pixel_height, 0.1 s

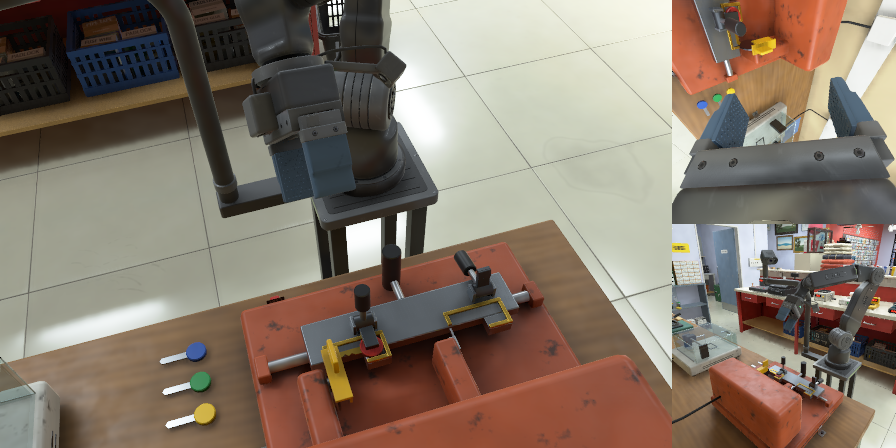R -45 415 409, 18 71 -68, 40 -69 -61, 87. Camera 659, -4 76 65, 100 6 0

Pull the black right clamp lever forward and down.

R327199222503469529460
